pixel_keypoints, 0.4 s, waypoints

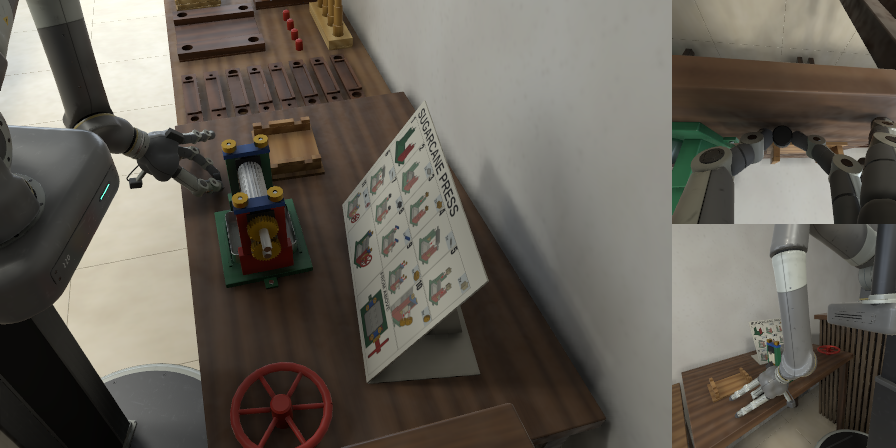R -278 -107 1227, 66 29 70, -32 -73 60, 21, tips 0 -26 176, 30 115 165, 0 19 177, -30 114 166. Base. Camera 845, 0 -69 -73

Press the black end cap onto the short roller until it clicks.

R330395497377431502375420494t500507498i500492506m500493498r500495503
